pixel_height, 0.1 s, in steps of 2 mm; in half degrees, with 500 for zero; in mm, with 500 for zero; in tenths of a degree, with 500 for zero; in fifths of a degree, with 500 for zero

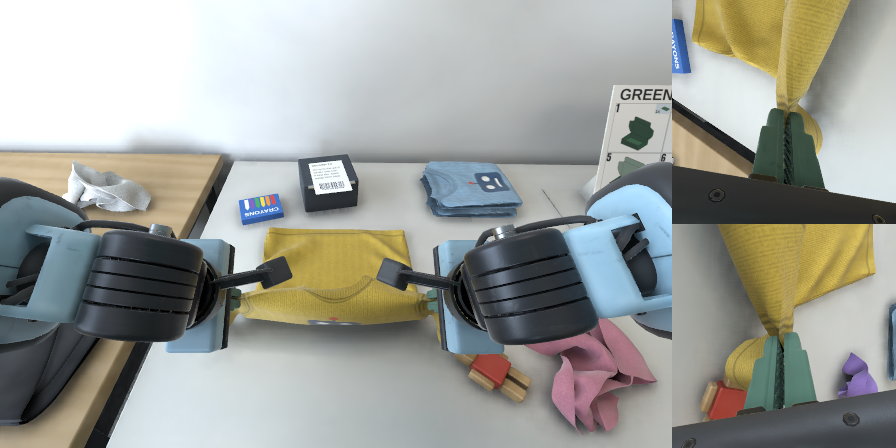R 135 376 254, -2 86 52, -1 -52 86, 4. L -141 376 256, 0 85 53, 0 53 -85, 3. Base. Head 0 43. Camera 1267, 0 68 73, 100 0 0

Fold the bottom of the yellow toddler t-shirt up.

R436319436497500500496 L230317437497500500497 B500500500 E500500
